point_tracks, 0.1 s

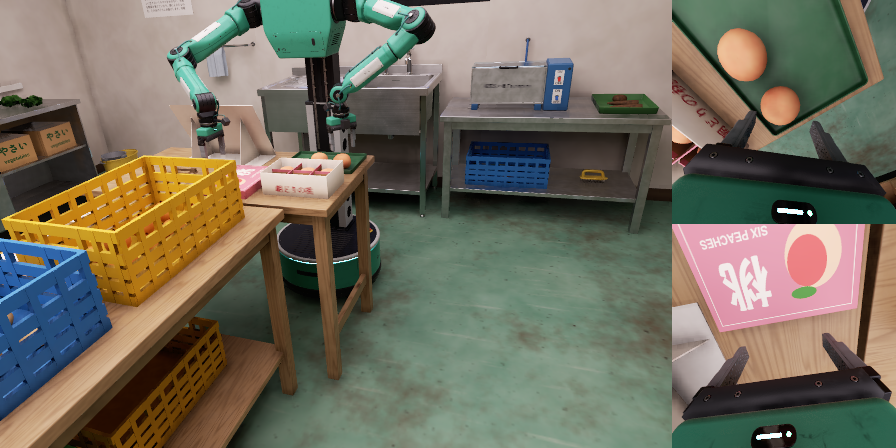R -478 -267 1848, 6 90 43, -34 42 -84, 110. L 28 -316 1896, 7 90 43, 90 -25 36, 80. Base. Camera 1435, -7 -90 -43
0: (208.1, 125.0, 1.796)
1: (222.4, 150.3, 1.902)
2: (204.1, 160.3, 1.794)
10: (340.1, 115.2, 1.844)
11: (353.0, 142.5, 1.915)
12: (330.8, 147.1, 1.878)
base: (0.000, 0.000, 0.000)

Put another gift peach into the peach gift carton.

0: (208.1, 125.0, 1.796)
1: (222.4, 150.3, 1.903)
2: (204.1, 160.3, 1.793)
10: (338.7, 119.5, 1.853)
11: (351.6, 146.6, 1.923)
12: (329.5, 151.2, 1.887)
